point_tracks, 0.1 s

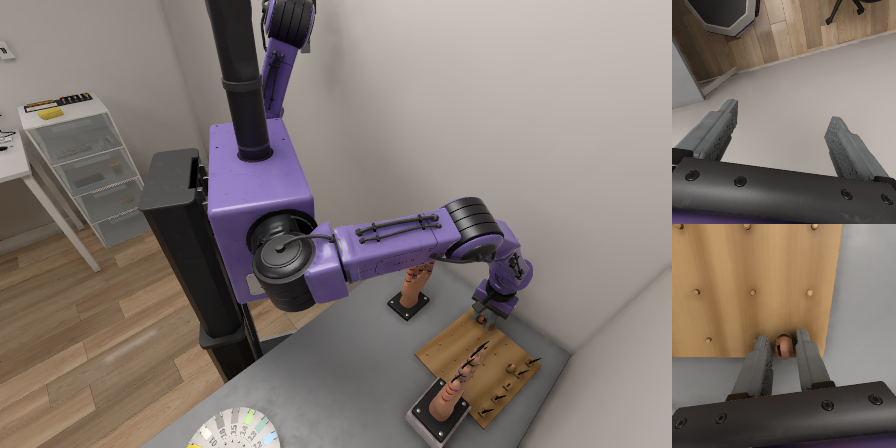R 421 271 890, -1 75 66, -72 -46 51, 28. L -105 -552 954, -1 75 66, -28 -64 72, 94. Base. Camera 816, 1 -75 -66
0: (496.8, 292.3, 0.811)
1: (490.1, 322.8, 0.877)
2: (474.0, 312.5, 0.902)
10: (298.0, -4.5, 0.875)
11: (297.2, 39.8, 0.995)
12: (304.7, 48.0, 0.913)
base: (0.000, 0.000, 0.000)

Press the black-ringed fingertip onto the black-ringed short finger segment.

0: (496.8, 292.3, 0.811)
1: (485.4, 319.7, 0.885)
2: (478.6, 315.4, 0.895)
10: (298.1, -4.5, 0.875)
11: (297.2, 39.8, 0.995)
12: (304.7, 48.0, 0.913)
